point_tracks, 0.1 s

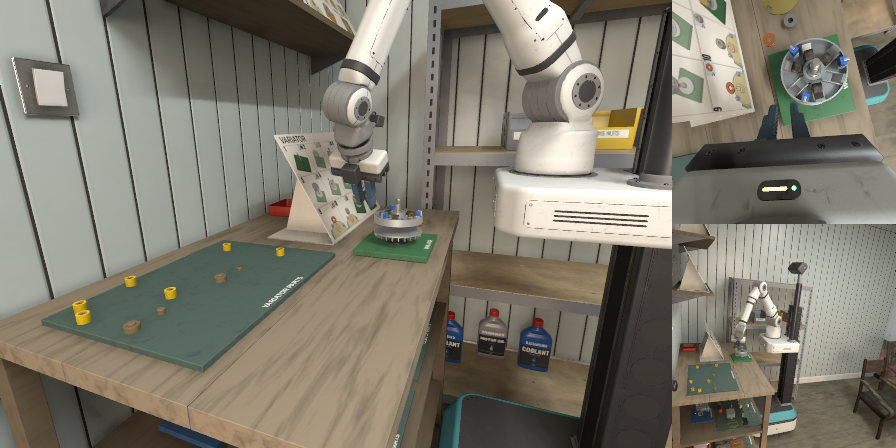R 66 -54 783, 20 71 68, 86 21 -47, 17. Base. Camera 1117, -2 -97 -26
0: (356.0, 152.5, 0.701)
1: (357.4, 196.9, 0.791)
2: (372.6, 199.8, 0.774)
base: (0.000, 0.000, 0.000)

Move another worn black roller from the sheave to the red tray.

0: (375.4, 149.2, 0.705)
1: (374.4, 194.6, 0.794)
2: (390.7, 196.1, 0.778)
